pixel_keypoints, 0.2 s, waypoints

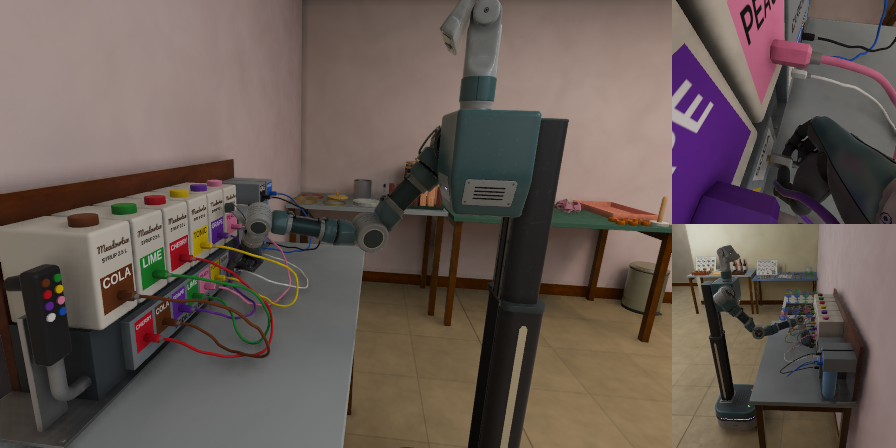R -316 149 1105, -57 82 1, 17 11 98, 3, tips 15 34 106, 18 58 108, 7 45 63, -10 43 56, -22 42 50. Base. Camera 1290, 3 -97 -23

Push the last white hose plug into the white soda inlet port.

R415522499391570503393571495t505520488i504479486m500500499r500500500l501499500 B500500500
